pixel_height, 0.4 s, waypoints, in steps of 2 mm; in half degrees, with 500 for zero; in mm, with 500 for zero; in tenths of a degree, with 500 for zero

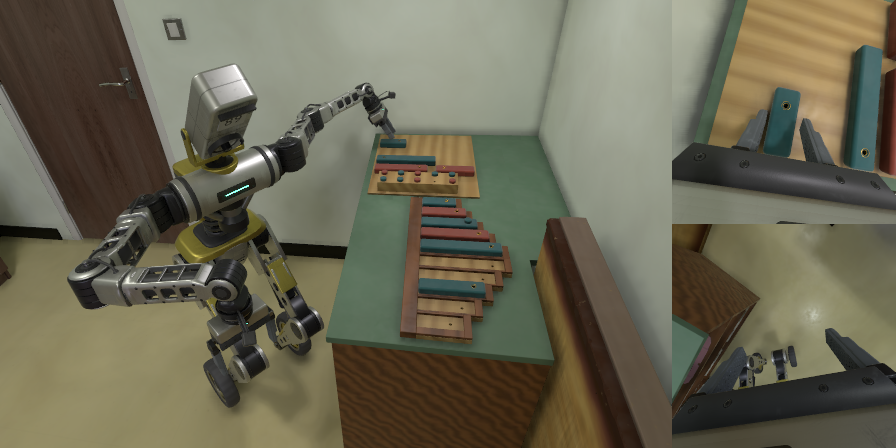R -236 753 580, 0 100 0, -76 0 -65, 110. L 177 805 1692, 53 85 -9, -18 0 -98, 47. Base. Camera 1652, -4 60 80, 100 7 0

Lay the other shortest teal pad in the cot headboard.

L391140407500499500510 B500500500
